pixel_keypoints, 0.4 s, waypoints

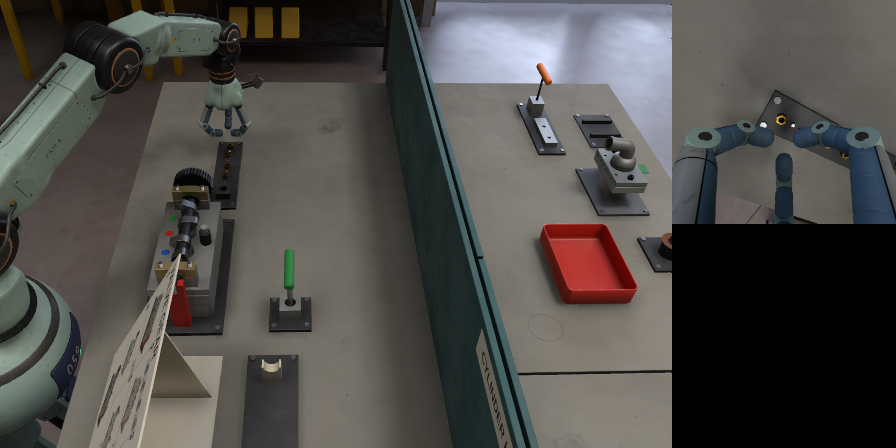R -264 -221 1582, -3 74 67, 3 67 -74, 23, tips 0 -20 133, 16 9 133, -17 10 133. Base. Camera 977, 3 -73 -68

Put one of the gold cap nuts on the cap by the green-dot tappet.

R388310509393364511392382508t500500500i501501500m499501500 B500500500
